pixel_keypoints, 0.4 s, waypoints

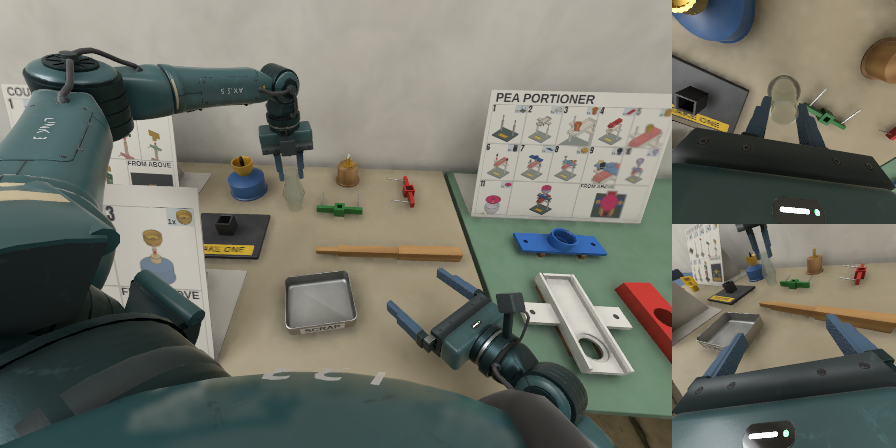R 147 118 494, -53 -42 74, 84 -39 38, 110. L -109 -122 687, 0 70 72, 98 -15 15, 35. Base. Head 32 46. Camera 514, 0 -70 -72

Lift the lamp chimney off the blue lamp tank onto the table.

R644673501 L448356501471421504438427498 B500500500 E499500
